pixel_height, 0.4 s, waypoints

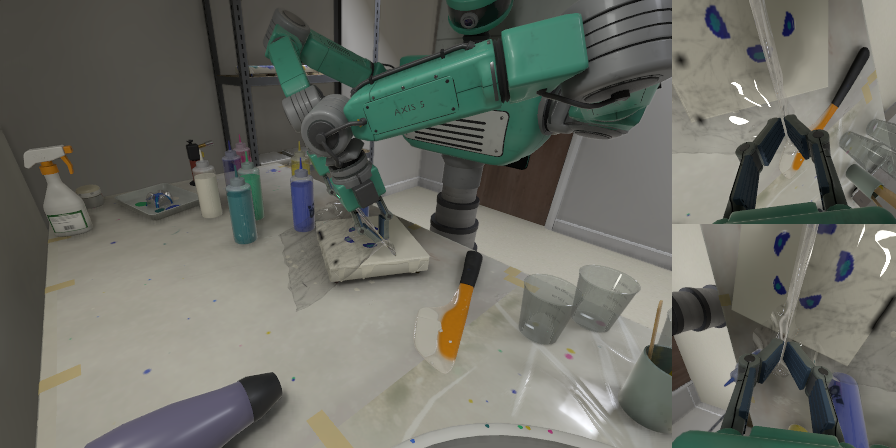R 22 283 714, 39 91 11, -88 40 -25, 3. L 77 282 522, 39 91 11, 88 -40 25, 3. Base. Camera 397, 0 45 89, 100 1 0

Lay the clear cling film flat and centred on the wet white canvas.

R371198097499502506497 L408235097498502505497 B500500500
